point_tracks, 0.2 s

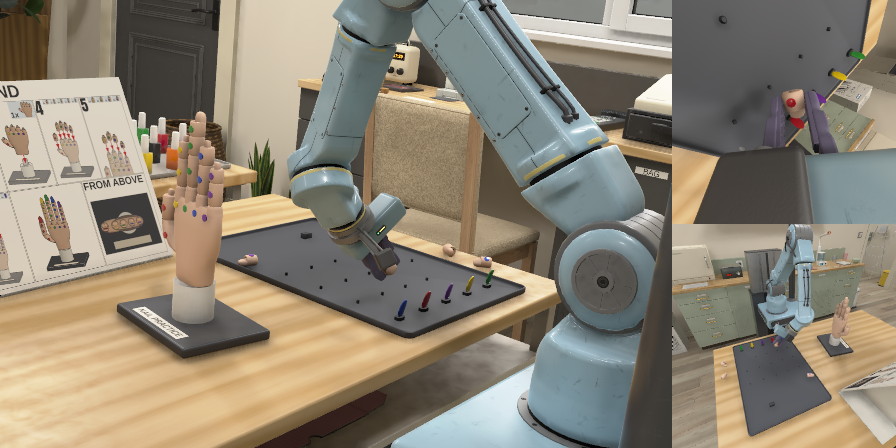R 65 67 1342, 45 68 58, 67 -68 28, 21. Base. Camera 466, 10 -96 -27
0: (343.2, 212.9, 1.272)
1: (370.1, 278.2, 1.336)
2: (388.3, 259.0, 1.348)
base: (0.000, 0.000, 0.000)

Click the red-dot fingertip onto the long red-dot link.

0: (333.9, 216.4, 1.270)
1: (374.2, 274.7, 1.332)
2: (380.0, 264.0, 1.341)
